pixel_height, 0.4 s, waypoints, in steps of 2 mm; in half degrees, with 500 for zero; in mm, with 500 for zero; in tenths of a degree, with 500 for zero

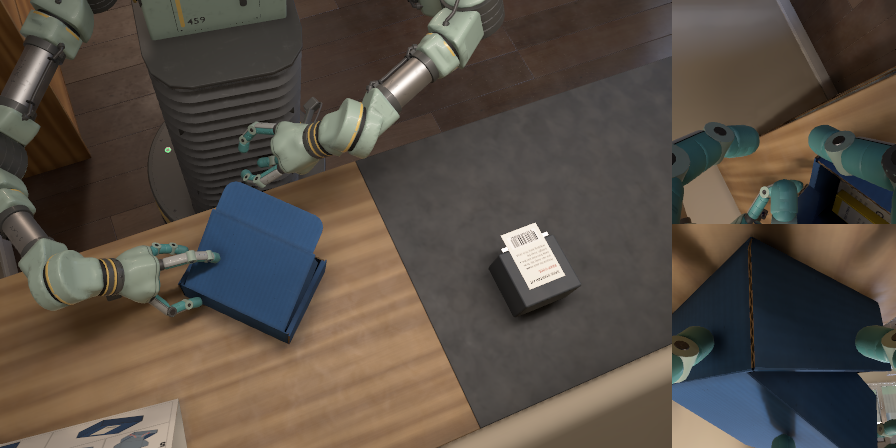R -179 1105 375, 75 60 29, 2 -46 89, 96, tips 0 -56 147, 49 29 147, -48 28 147. L -82 1024 555, -71 69 11, 69 66 29, 36, tips 0 26 147, 22 -13 147, -23 -13 147. Base. Camera 2024, 6 92 39, 100 -6 0

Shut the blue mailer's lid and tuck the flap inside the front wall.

R195270460500500500501t500500500i501500500m500500500 L248166501498506499501t500500499i500500500m500500500
